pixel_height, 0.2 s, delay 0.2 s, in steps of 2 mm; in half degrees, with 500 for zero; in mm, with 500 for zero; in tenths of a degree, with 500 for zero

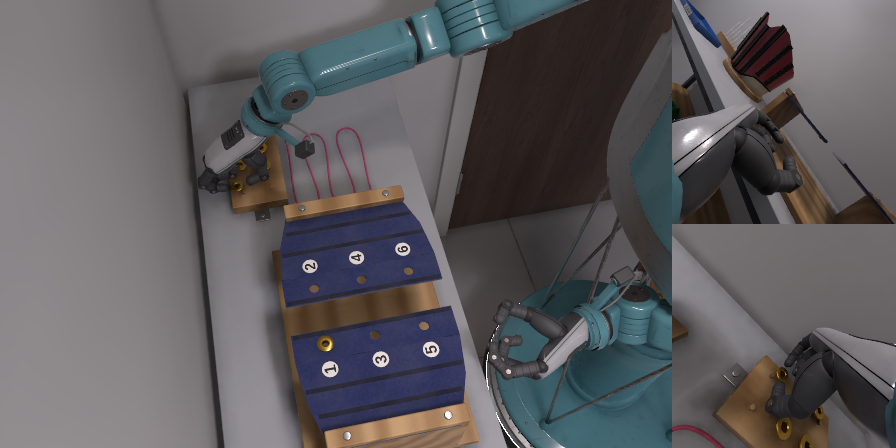R -185 893 617, 0 100 0, -96 0 -28, 17, tips 17 24 106, 17 69 108, 6 44 74. L 181 852 347, -94 -10 31, 31 0 95, 15, tips 18 -26 107, 17 -68 107, 6 -43 75. Base. Camera 1674, -2 85 52, 100 3 0

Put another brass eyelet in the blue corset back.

R237186391500500500491t501505500i501491500m500500500 Lt500500500i500500500m500500500
